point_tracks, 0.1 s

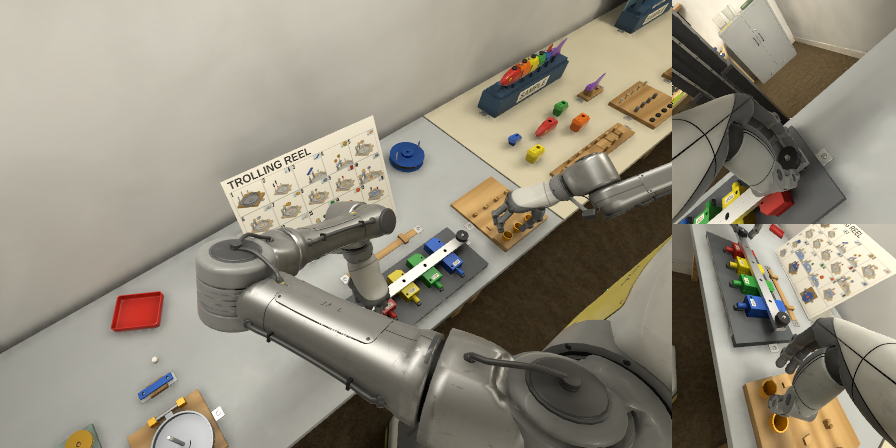R 462 7 1068, 0 59 81, -99 -11 8, 38, tips 14 24 134, 25 78 136, 7 78 135, -11 44 71. L 64 195 942, 1 59 81, -49 -71 51, 28, tips 14 -25 134, 26 -70 136, 7 -70 136, -11 -44 71. Base. Camera 952, -1 -58 -81
0: (529.1, 196.5, 0.971)
1: (522.9, 227.0, 1.065)
2: (500.3, 224.7, 1.070)
3: (0.014, 0.024, 0.134)
4: (0.025, 0.078, 0.136)
5: (0.007, 0.078, 0.135)
6: (-0.011, 0.044, 0.071)
10: (365.7, 283.0, 0.845)
11: (357.4, 298.8, 0.954)
12: (368.4, 315.8, 0.929)
13: (0.014, -0.025, 0.134)
14: (0.026, -0.070, 0.136)
15: (0.007, -0.070, 0.136)
16: (-0.011, -0.044, 0.071)
base: (0.000, 0.000, 0.000)

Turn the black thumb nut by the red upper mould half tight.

0: (527.2, 199.2, 0.979)
1: (521.3, 229.1, 1.074)
2: (498.7, 226.8, 1.078)
3: (0.014, 0.023, 0.134)
10: (365.1, 282.9, 0.845)
11: (359.0, 301.9, 0.950)
12: (365.6, 312.3, 0.935)
13: (0.016, -0.050, 0.127)
14: (0.024, -0.059, 0.132)
15: (0.006, -0.058, 0.131)
16: (-0.011, -0.044, 0.069)
base: (0.000, 0.000, -0.001)
